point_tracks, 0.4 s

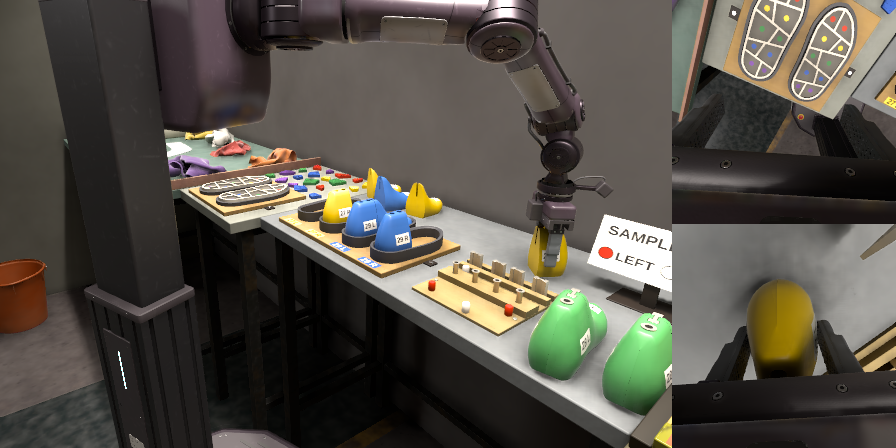R 430 62 940, 0 94 35, -9 35 -93, 60. L -323 -400 1355, 0 94 35, 83 19 -52, 110. Base. Camera 430, 0 -94 -35
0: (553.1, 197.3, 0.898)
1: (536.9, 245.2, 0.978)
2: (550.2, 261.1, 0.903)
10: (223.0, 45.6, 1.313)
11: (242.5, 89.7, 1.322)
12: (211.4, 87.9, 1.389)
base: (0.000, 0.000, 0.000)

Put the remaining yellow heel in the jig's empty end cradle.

0: (552.3, 192.7, 0.896)
1: (536.3, 242.0, 0.971)
2: (548.8, 255.6, 0.905)
10: (223.1, 45.6, 1.313)
11: (242.6, 89.6, 1.322)
12: (211.5, 88.0, 1.389)
